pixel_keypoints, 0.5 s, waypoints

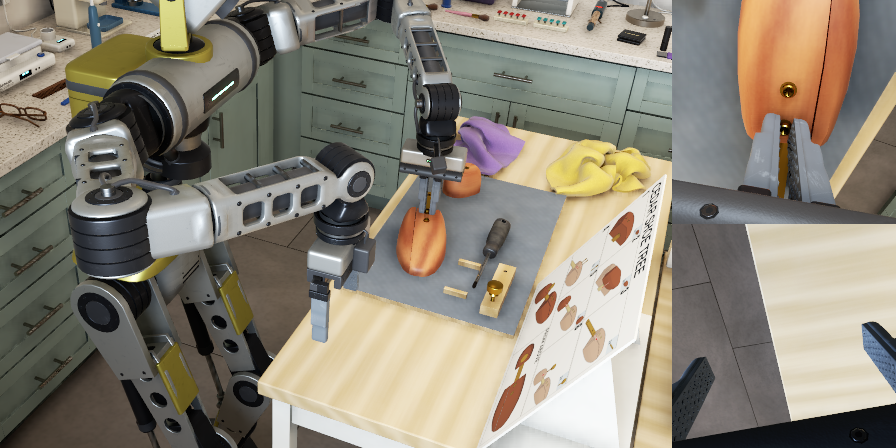R 0 112 1141, -4 84 55, 35 -50 79, 110. L 169 -33 1541, -4 84 55, -96 -18 20, 8. Base. Camera 876, 4 -84 -55

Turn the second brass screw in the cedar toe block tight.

R503511500 L597387500589468504592478496 B500500500
